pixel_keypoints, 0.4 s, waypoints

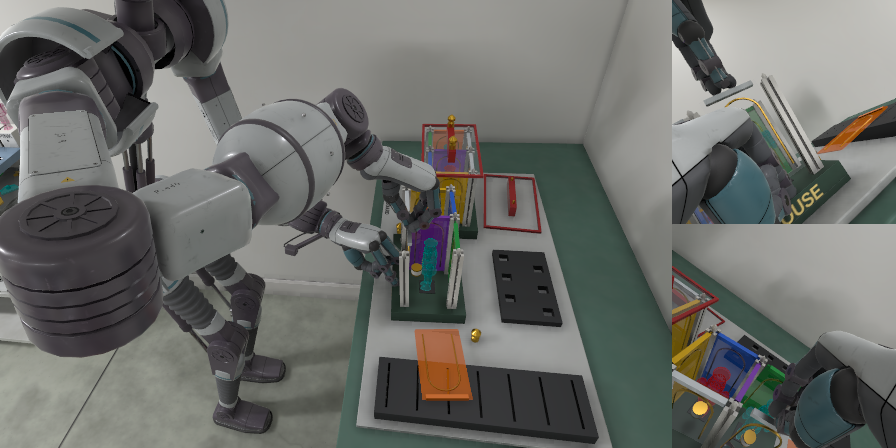R 140 -8 868, 11 76 64, 99 -1 -16, 0, tips 21 56 150, 34 65 153, 9 66 153. L 124 117 994, 63 75 18, -57 29 77, 0, tips 30 -54 100, 27 -60 154, 8 -54 93. Base. Camera 1635, -7 -75 -65

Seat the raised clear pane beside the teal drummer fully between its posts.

R573409490568490492579489492t504524488i497489496m499489494 L522523506553586507559583507t500499500i501512495m500500500 B500500500
